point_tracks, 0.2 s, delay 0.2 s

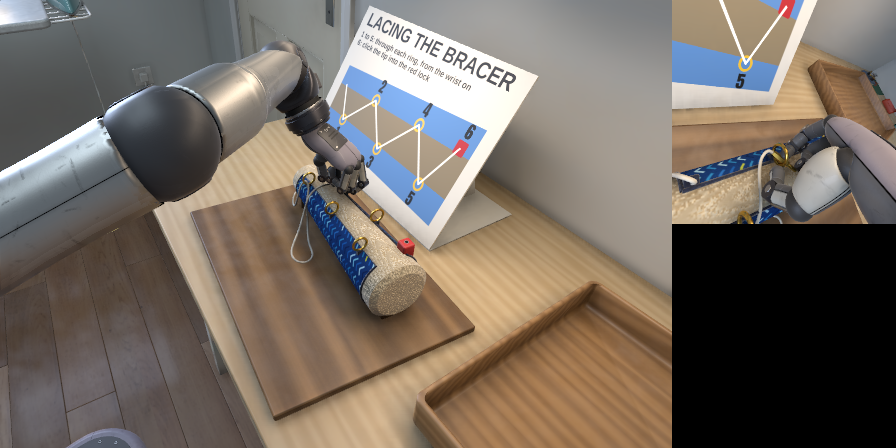R 4 -53 716, -8 72 69, 88 38 -29, 3, tips 15 29 90, 15 53 93, 6 37 57, -8 35 50. Base. Camera 509, 1 -77 -63
0: (345.0, 122.3, 0.633)
1: (331.0, 186.4, 0.719)
2: (344.2, 191.8, 0.712)
3: (0.015, 0.029, 0.090)
4: (0.015, 0.053, 0.093)
5: (0.006, 0.037, 0.057)
6: (-0.008, 0.035, 0.050)
base: (0.000, 0.000, 0.000)

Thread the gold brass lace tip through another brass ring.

0: (346.1, 125.0, 0.628)
1: (329.3, 187.8, 0.715)
2: (341.7, 191.1, 0.713)
4: (0.016, 0.044, 0.090)
